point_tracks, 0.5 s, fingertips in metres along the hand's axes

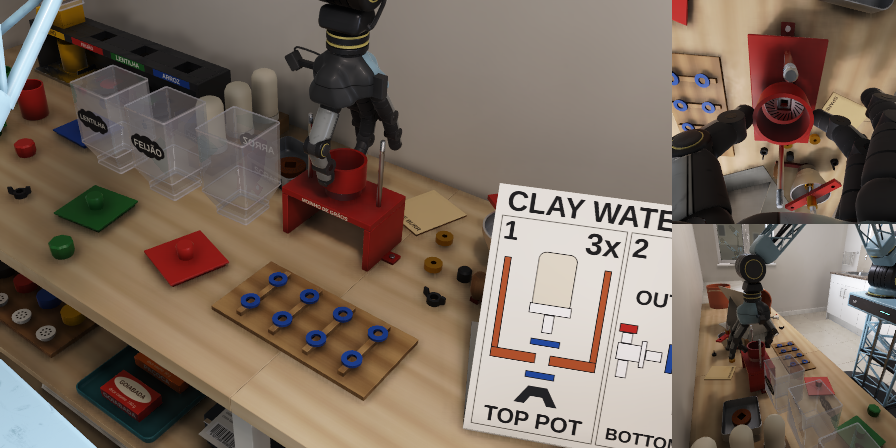R 12 -100 1111, -2 81 58, 58 -47 67, 64, tips 0 -46 176, 30 94 176, 0 42 178, -30 99 175. Camera 728, 2 -80 -59
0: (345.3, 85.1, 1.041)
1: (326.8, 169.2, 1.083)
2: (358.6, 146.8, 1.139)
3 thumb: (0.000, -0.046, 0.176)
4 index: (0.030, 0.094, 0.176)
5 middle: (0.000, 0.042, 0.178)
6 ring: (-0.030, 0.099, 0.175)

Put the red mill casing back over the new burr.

0: (344.5, 91.2, 1.049)
1: (329.3, 172.5, 1.095)
2: (355.5, 153.9, 1.142)
3 thumb: (0.000, -0.030, 0.174)
5 middle: (0.000, 0.017, 0.173)
